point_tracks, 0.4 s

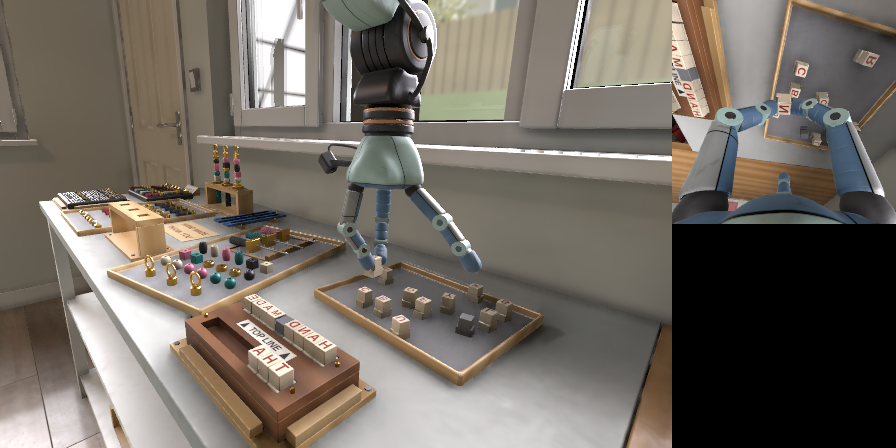R 56 42 448, -3 98 19, 92 -4 38, 80, tips 0 -16 147, 14 8 147, -97 56 127. Base. Camera 1003, 2 -97 -25
0: (384.9, 160.0, 0.424)
1: (342.9, 259.6, 0.428)
2: (412.4, 253.2, 0.467)
3: (0.000, -0.016, 0.147)
4: (0.014, 0.008, 0.147)
5: (-0.097, 0.056, 0.127)
base: (0.000, 0.000, 0.000)

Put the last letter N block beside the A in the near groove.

0: (327.7, 160.1, 0.360)
1: (282.7, 275.9, 0.364)
2: (359.0, 272.0, 0.392)
3: (0.000, -0.014, 0.145)
4: (0.011, 0.005, 0.145)
5: (-0.098, 0.056, 0.126)
